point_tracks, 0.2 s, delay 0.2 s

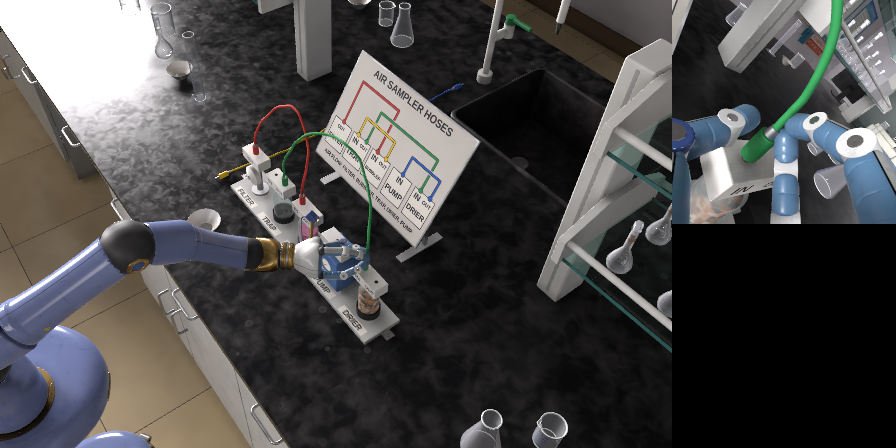R 58 79 1443, 100 5 1, -2 56 -83, 13, tips 0 -28 146, 9 4 147, -3 4 147. Base. Camera 2152, 0 -66 -76
0: (306.7, 256.3, 1.442)
1: (361.4, 254.6, 1.456)
2: (361.5, 263.7, 1.430)
3: (0.000, -0.028, 0.146)
4: (0.009, 0.004, 0.147)
5: (-0.003, 0.004, 0.147)
base: (0.000, 0.000, 0.000)

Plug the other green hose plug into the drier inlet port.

0: (307.3, 256.3, 1.438)
1: (362.1, 254.6, 1.452)
2: (362.3, 263.7, 1.425)
4: (0.007, 0.004, 0.147)
5: (-0.007, 0.004, 0.146)
